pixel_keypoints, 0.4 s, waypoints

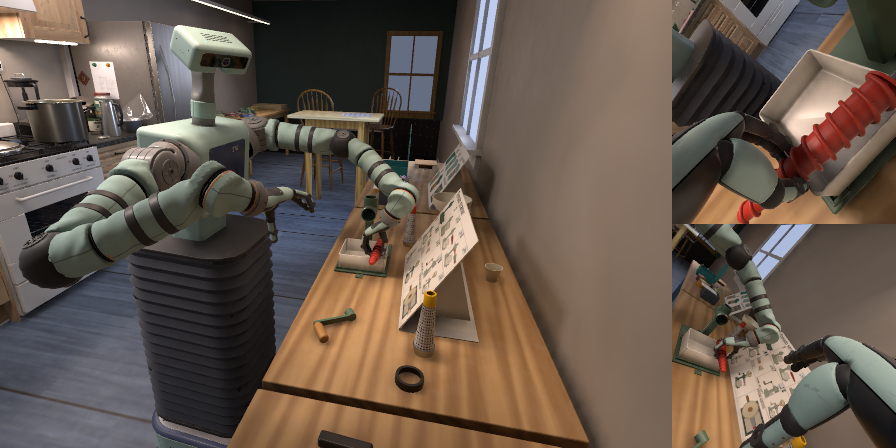R -91 -3 775, 28 68 67, 66 -65 39, 81, tips 13 -10 103, 18 89 104, 3 90 105. L 126 90 1179, 11 95 30, 96 -2 -29, 20, tips 13 -23 104, 22 -55 105, 8 -55 104. Base. Camera 598, 2 -93 -37

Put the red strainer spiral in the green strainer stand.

R432430500t500500500i500500500m500500500 L536479493543534495535534492t505461479i495523491m496521490 B500500500
